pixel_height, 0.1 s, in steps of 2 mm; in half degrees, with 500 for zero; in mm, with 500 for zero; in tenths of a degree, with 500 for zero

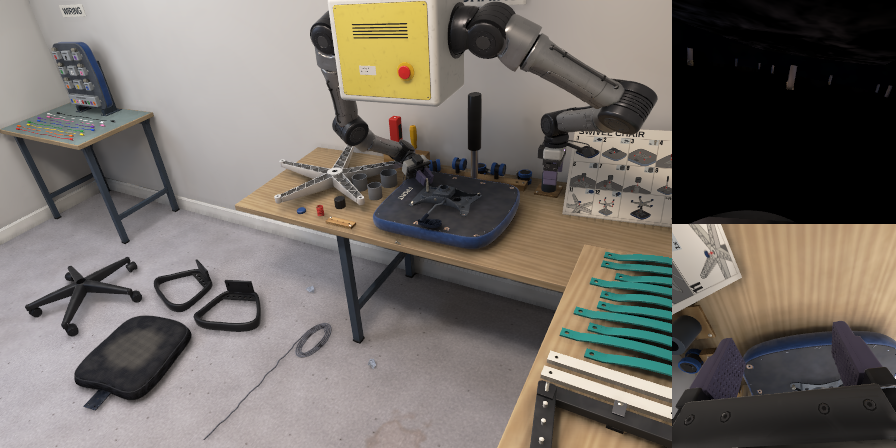R 592 811 1476, 0 100 -2, -50 -1 -86, 88. L 222 904 1726, 42 35 -84, 90 0 44, 20. Base. Camera 1640, -7 52 85, 99 14 0

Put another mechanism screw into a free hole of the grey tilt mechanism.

R536174415496482501463 L421170379513504499500 B500500500
